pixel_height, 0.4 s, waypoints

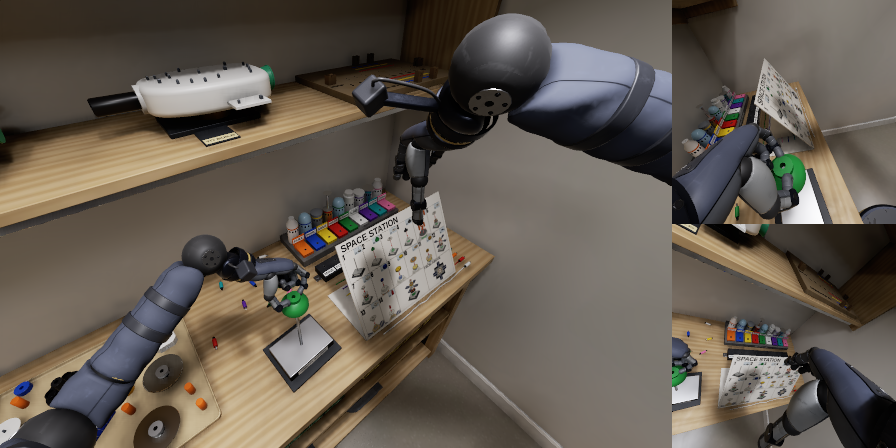R 114 247 362, 0 100 0, -3 0 100, 96, tips 15 -12 123, 21 106 124, 4 106 125, -13 107 122, -28 104 102. L -91 533 359, 33 91 -26, -64 1 -77, 13, tips 18 -27 107, 18 -66 108, 6 -44 66, -10 -42 59, -21 -40 53. Base. Head -2 41. Camera 775, 0 65 76, 100 0 0

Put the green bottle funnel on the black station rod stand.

R408192528 L299329110500500500487t500498499i501504499m500500499r500500499l500500500 B500500500
